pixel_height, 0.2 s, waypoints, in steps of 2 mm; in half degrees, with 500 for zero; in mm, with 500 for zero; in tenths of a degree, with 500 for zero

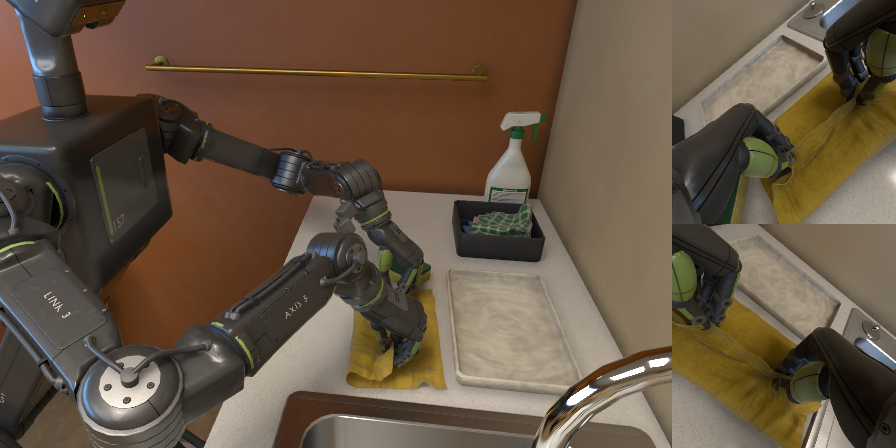R 91 538 622, -8 98 17, 100 7 7, 0, tips 15 39 125, 20 52 126, 4 49 126, -13 47 122, -27 49 110. L 107 537 750, -11 98 -14, -94 -6 34, 0, tips 15 -40 125, 20 -51 126, 4 -48 126, -13 -47 122, -28 -49 110. Base. Camera 1483, 0 46 89, 100 0 0

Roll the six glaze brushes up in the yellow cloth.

R392347469500500503501t502519493i500488495m501494497r500501500l500500500 L393299470501500503500t502480492i499512495m501506497r500500500l500499500 B500500500
